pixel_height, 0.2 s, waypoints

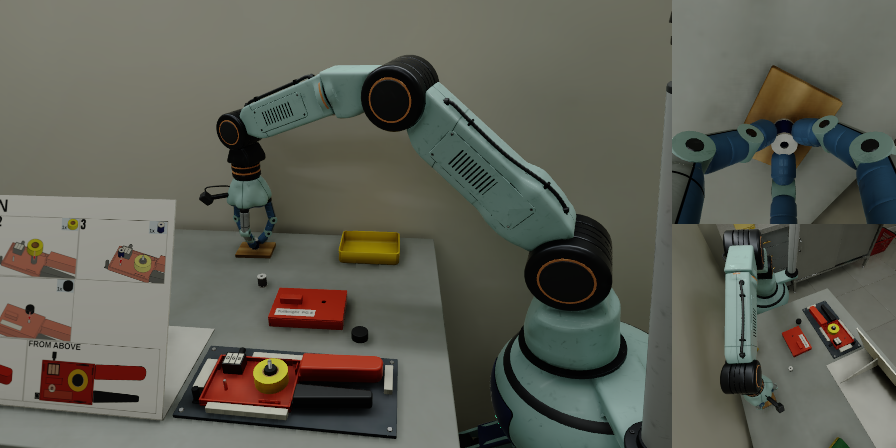R -197 474 894, -1 100 1, 14 0 99, 14, tips 0 -15 146, 13 7 146, -13 7 147. Camera 508, -1 44 90, 100 3 0

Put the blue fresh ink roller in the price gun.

R253237035500500500487t500515492i481489488m519490488
